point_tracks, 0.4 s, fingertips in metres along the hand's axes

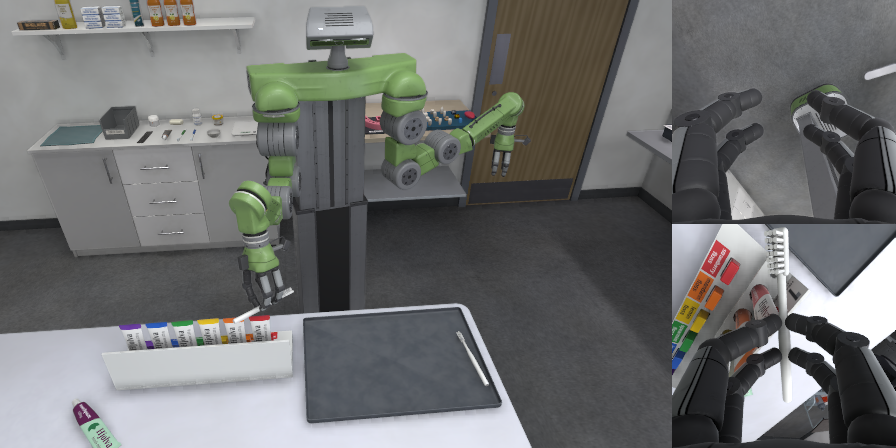R -170 187 1132, 8 94 32, 71 17 -68, 2, tips 18 -9 146, 18 9 146, -18 11 146, -18 -10 146. L 624 -210 1799, 1 84 55, -26 53 -81, 40, tips 18 28 147, 18 -28 147, -18 -28 146, -18 28 147. Base. Camera 1005, -1 -84 -55
0: (257.7, 254.8, 1.093)
1: (261.7, 299.3, 1.139)
2: (267.3, 301.9, 1.124)
3 thumb: (0.018, -0.009, 0.146)
4 index: (0.018, 0.009, 0.146)
5 middle: (-0.018, 0.011, 0.146)
6 ring: (-0.018, -0.010, 0.146)
10: (503.4, 139.1, 1.734)
11: (497.8, 171.8, 1.775)
12: (497.6, 165.0, 1.824)
13 thumb: (0.018, 0.028, 0.147)
14 index: (0.018, -0.028, 0.147)
15 middle: (-0.018, -0.028, 0.146)
16 ring: (-0.018, 0.028, 0.147)
base: (0.000, 0.000, 0.000)

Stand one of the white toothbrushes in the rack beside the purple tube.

0: (212.3, 246.5, 1.140)
1: (221.6, 294.8, 1.148)
2: (220.6, 295.7, 1.129)
3 thumb: (0.018, 0.002, 0.141)
4 index: (0.018, -0.007, 0.138)
5 middle: (-0.018, -0.006, 0.138)
6 ring: (-0.018, 0.008, 0.138)
10: (503.4, 139.1, 1.734)
11: (497.8, 171.8, 1.775)
12: (497.6, 165.0, 1.823)
13 thumb: (0.018, 0.028, 0.146)
16 ring: (-0.018, 0.028, 0.146)
